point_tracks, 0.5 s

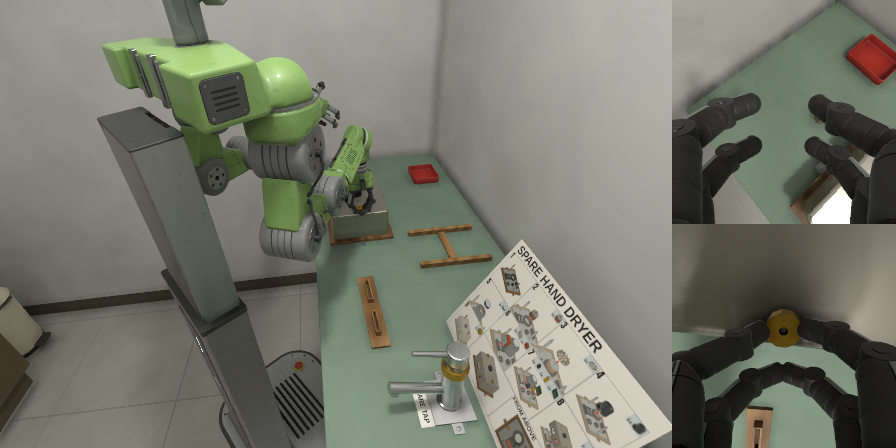R 85 -49 1234, 8 81 57, 97 -20 14, 18, tips 17 -17 145, 18 17 146, -18 3 143, -18 -6 143. L -21 -411 1429, 49 23 84, 78 30 -54, 34, tips 19 25 146, 18 -25 146, -18 -25 146, -18 25 147. Base. Camera 807, -8 -81 -58
0: (358.1, 177.6, 1.165)
1: (354.4, 209.7, 1.231)
2: (365.0, 207.6, 1.237)
3: (0.017, -0.017, 0.145)
4: (0.018, 0.017, 0.146)
5: (-0.018, 0.003, 0.143)
6: (-0.018, -0.006, 0.143)
10: (313.3, 104.1, 1.328)
11: (335.0, 120.4, 1.415)
12: (324.5, 118.4, 1.444)
13: (0.019, 0.025, 0.146)
14: (0.018, -0.025, 0.146)
15: (-0.018, -0.025, 0.146)
16: (-0.018, 0.025, 0.147)
base: (0.000, 0.000, 0.000)

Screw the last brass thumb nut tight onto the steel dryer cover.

0: (356.8, 177.3, 1.163)
1: (355.0, 208.6, 1.233)
2: (361.7, 208.2, 1.231)
3: (0.019, 0.018, 0.123)
4: (0.019, -0.032, 0.109)
5: (-0.018, -0.036, 0.109)
6: (-0.018, 0.034, 0.111)
10: (313.2, 104.1, 1.328)
11: (335.0, 120.4, 1.414)
12: (324.4, 118.4, 1.443)
16: (-0.018, 0.026, 0.147)
